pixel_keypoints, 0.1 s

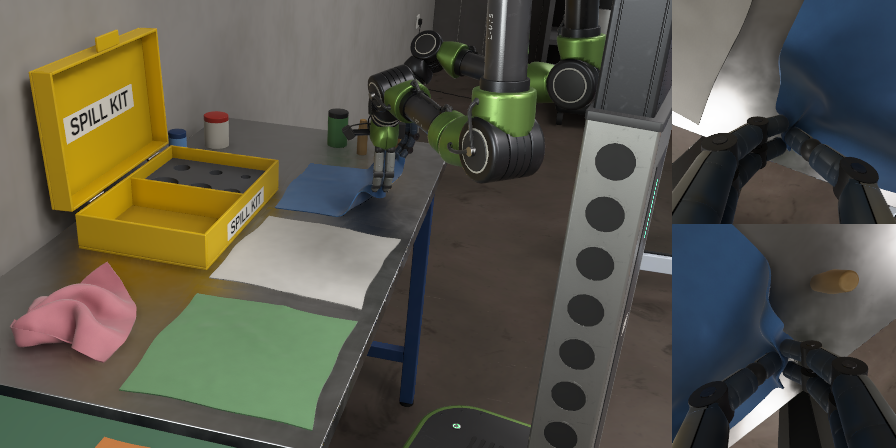R 141 -164 1846, -4 90 43, 82 -21 53, 0, tips 0 -11 146, 12 5 147, -12 5 148. L 92 -83 1672, -4 90 43, -8 -43 90, 0, tips 0 10 146, 12 -5 147, -12 -4 147. Base. Camera 713, 4 -90 -43

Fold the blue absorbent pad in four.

R555302499t500526485i500480490m500478488 L537342498532421499534429496t500473485i500520489m500520489
